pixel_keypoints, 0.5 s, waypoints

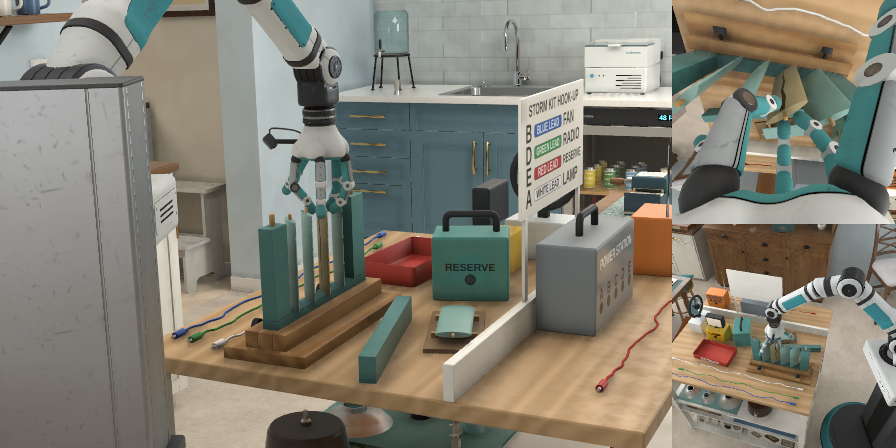R -24 -33 1983, 4 98 21, 95 -10 29, 23, tips 0 -19 146, 112 -37 129, 12 16 146, -12 16 146, -109 -36 133. Base. Camera 620, -4 -98 -21

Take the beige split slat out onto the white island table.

R483377501477476501496473500t500500501i500500499m499499500r500500501l499500499 B501500500
